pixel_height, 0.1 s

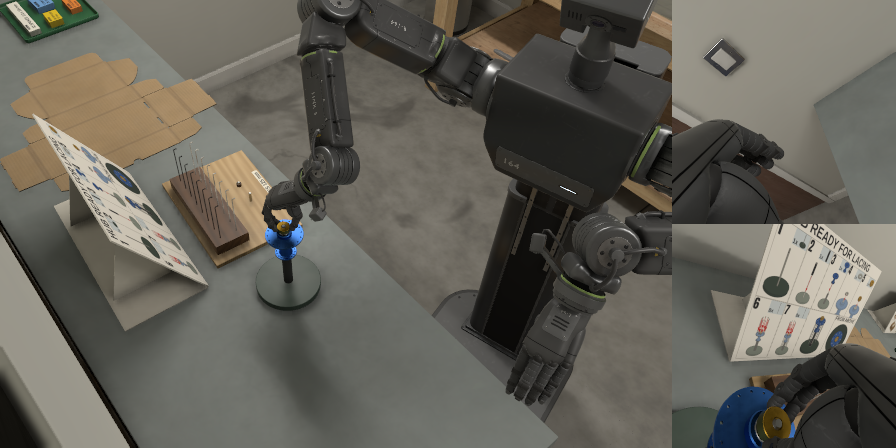R -97 960 818, 0 100 0, -96 0 26, 16, tips 9 25 104, 20 54 105, 5 54 105, -8 35 48, -18 35 43. L 272 808 439, 0 100 0, 60 0 80, 81, tips 13 10 103, 18 -89 104, 3 -90 105, -11 -90 102, -24 -88 86. Base. Camera 1155, 0 76 65, 100 0 0

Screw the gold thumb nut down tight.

R283225194500500500487t501502499i500500499m500499499r500501500l500500500 L529363347500500500500 B500500500
